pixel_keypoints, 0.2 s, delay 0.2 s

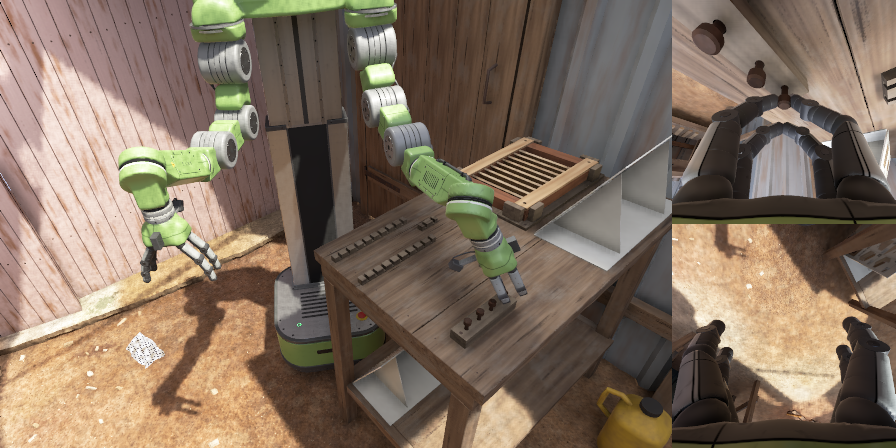R -342 104 919, 7 80 59, 100 -3 -7, 126, tips 18 -74 147, 18 74 147, -18 74 147, -18 -74 147. L 376 140 886, 52 70 49, 5 -59 80, 9, tips 19 13 146, 18 -13 146, -18 -6 146, -18 4 146. Base. Camera 722, -7 -80 -59

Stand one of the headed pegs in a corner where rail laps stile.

R329504500 L657529487673581483676591492t500479489i500530484m500529481r500471481 B500500500
